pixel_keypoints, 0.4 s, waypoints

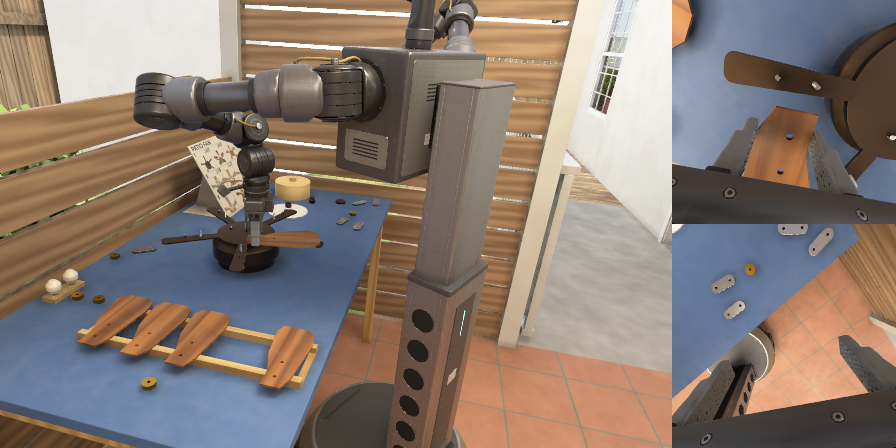R 212 -307 1693, -6 92 39, 65 -26 71, 110. L -214 34 1227, -6 92 38, -4 -39 92, 53. Base. Camera 1436, 6 -92 -39

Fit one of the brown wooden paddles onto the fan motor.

R559327500545379500565373500 L446448560449501552442513564 B500500500
